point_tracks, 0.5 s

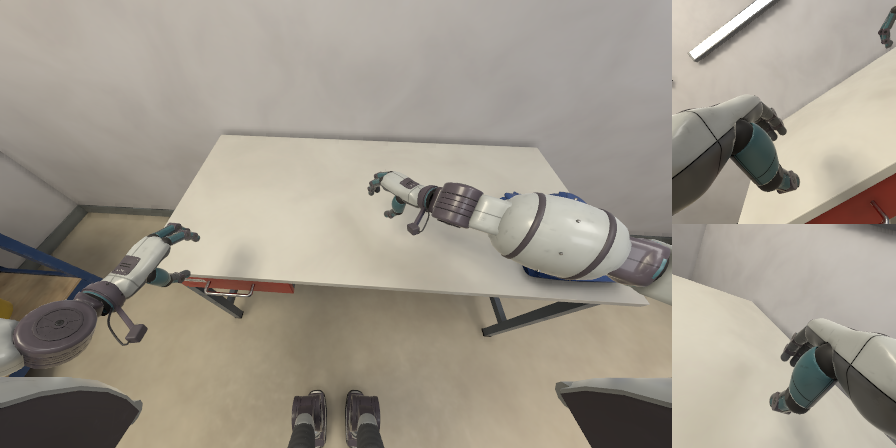R 142 -70 704, -20 27 94, -49 -86 15, 63, tips 21 16 153, 30 99 155, 6 99 154. L -387 83 583, 8 9 99, -13 99 -8, 74, tips 21 -11 153, 30 -105 155, 5 -105 155. Base. Head 0 55. Camera 1488, 0 -57 -82
0: (397.9, 184.0, 0.591)
1: (387.0, 211.9, 0.698)
2: (373.5, 189.6, 0.710)
3: (0.021, 0.016, 0.153)
4: (0.030, 0.099, 0.155)
5: (0.006, 0.099, 0.154)
10: (143.3, 257.6, 0.464)
11: (182.9, 272.9, 0.580)
12: (189.5, 236.8, 0.587)
13: (0.021, -0.011, 0.153)
14: (0.030, -0.105, 0.155)
15: (0.005, -0.105, 0.155)
base: (0.000, 0.000, 0.000)
head: (0.001, 0.959)

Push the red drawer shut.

done
